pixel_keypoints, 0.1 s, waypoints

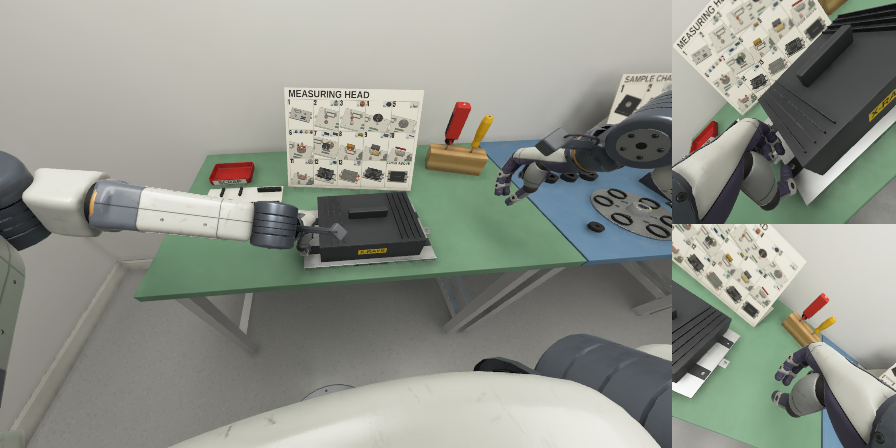R 366 -63 478, -1 65 76, -2 -76 65, 14, tips 15 33 125, 24 61 125, 7 62 125, -10 40 66, -21 39 59. L -70 52 575, 1 65 76, -12 75 -65, 7, tips 17 -31 106, 18 -62 108, 6 -43 74, -10 -40 66, -21 -39 59. Base. Head -13 49. Camera 507, 0 -66 -76

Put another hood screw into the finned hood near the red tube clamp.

R710377500674465495664446504t500500500i501501500m500500500r500500500l500500500 L465466455470527457472510467t500500501i500500500m500500499r500500500l499500500 B500500500 E503500
